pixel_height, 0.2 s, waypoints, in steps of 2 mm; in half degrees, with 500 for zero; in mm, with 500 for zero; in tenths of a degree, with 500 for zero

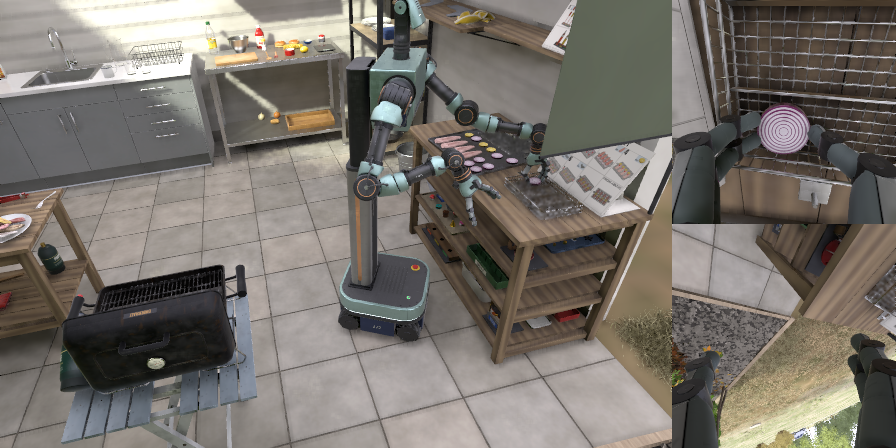R 498 909 1317, 55 82 -17, 68 -32 66, 126, tips 0 -75 146, 12 74 147, -12 74 147. L 860 1041 1728, 13 99 3, -97 14 -20, 46, tips 0 32 145, 12 -31 147, -12 -31 147. Base. Camera 1870, -3 58 81, 100 6 0

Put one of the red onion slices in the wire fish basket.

R484208480500500500500t500500500i500500500m500500500 L534179413500500500485t500489498i500508499m500508499 B500500500
